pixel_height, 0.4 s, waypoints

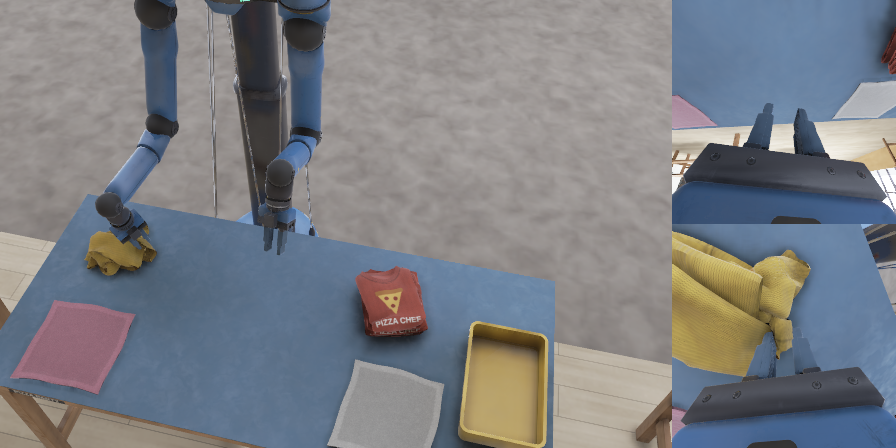R -597 1638 1293, 18 97 18, 72 -25 65, 26. L -153 1461 1133, -9 88 -47, 90 -12 -42, 31. Base. Camera 1691, 1 77 64, 100 -1 0

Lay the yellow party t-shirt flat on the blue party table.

R140240053500500500474 L274247231 B500500500
